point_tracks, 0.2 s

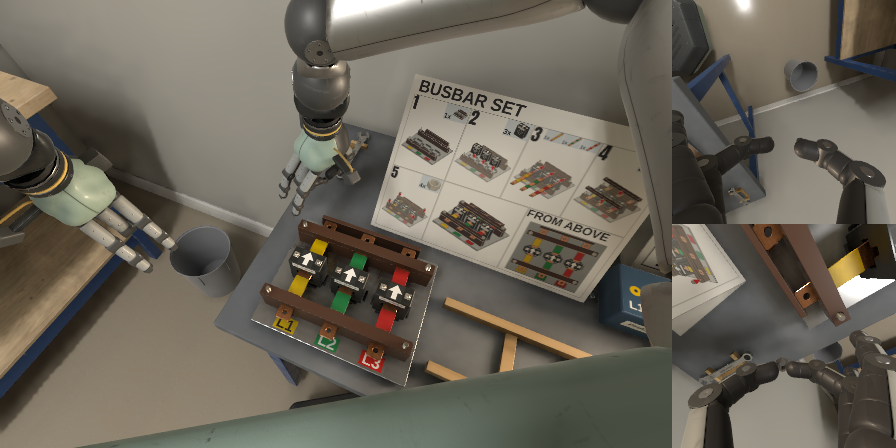R -23 -83 636, -2 44 90, -80 53 -28, 7, tips 0 -15 129, 23 79 145, 0 10 130, -23 77 145. L -341 -18 516, -9 26 96, -74 -67 11, 19, tips 0 20 129, 23 -103 129, 0 -18 130, -23 -103 129. Base. Head -9 56. Camera 593, 0 -56 -83
0: (321.8, 137.6, 0.529)
1: (328.5, 176.1, 0.640)
2: (317.1, 183.0, 0.633)
3: (0.000, -0.015, 0.129)
4: (0.023, 0.079, 0.145)
5: (0.000, 0.010, 0.130)
6: (-0.023, 0.077, 0.145)
10: (62.4, 182.1, 0.400)
11: (107.9, 203.0, 0.518)
12: (124.7, 219.8, 0.514)
13: (0.000, 0.020, 0.129)
14: (0.023, -0.103, 0.129)
15: (0.000, -0.018, 0.130)
16: (-0.023, -0.103, 0.129)
base: (0.000, 0.000, 0.000)
head: (-0.156, 0.976)

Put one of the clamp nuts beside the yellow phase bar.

0: (304.6, 159.2, 0.515)
1: (312.8, 200.3, 0.621)
2: (304.6, 206.2, 0.614)
3: (0.000, -0.011, 0.127)
4: (0.023, 0.078, 0.145)
5: (0.000, 0.004, 0.128)
10: (62.4, 182.0, 0.401)
11: (107.8, 202.9, 0.518)
12: (124.6, 219.8, 0.514)
13: (0.000, 0.019, 0.129)
14: (0.023, -0.102, 0.129)
15: (0.000, -0.017, 0.130)
16: (-0.023, -0.102, 0.129)
head: (-0.154, 0.976)
